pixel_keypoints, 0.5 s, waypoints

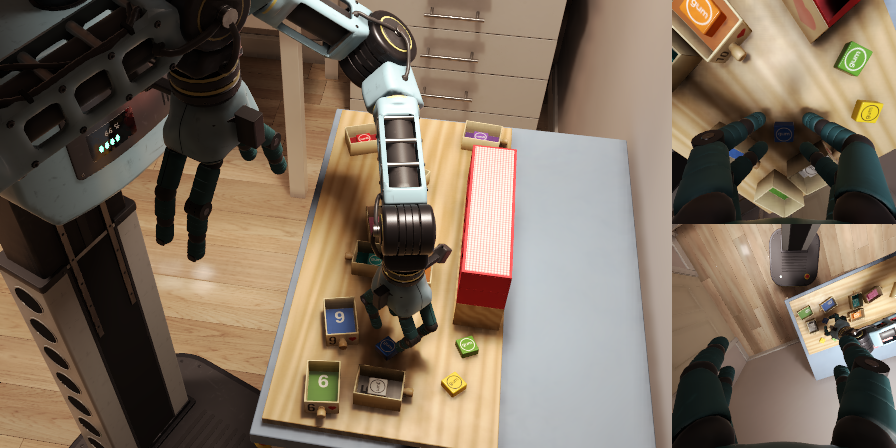R -109 -27 779, 0 67 74, 53 -63 56, 112, tips 19 -66 131, 19 66 131, -19 66 131, -19 -66 131. L 93 155 1218, 0 67 74, 63 57 -52, 37, tips 19 27 131, 19 -27 131, -19 -26 131, -19 26 131. Base. Camera 1873, -1 -67 -74

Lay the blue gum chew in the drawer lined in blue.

R373313500344523500427398500 L564599521569684522549654518t500495500i500505500m500505500r500496500 B501500500
